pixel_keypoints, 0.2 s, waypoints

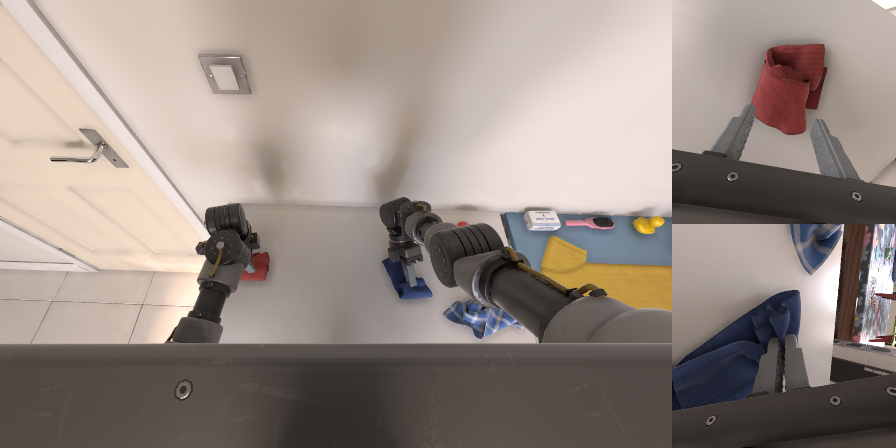R 218 165 850, 25 94 23, 23 17 -96, 5. L -243 96 836, 0 50 87, -17 -85 49, 60. Base. Head 0 60. Camera 1619, 0 -50 -87

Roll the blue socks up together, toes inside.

R566526500573582495575585505 L402520500 B500500500
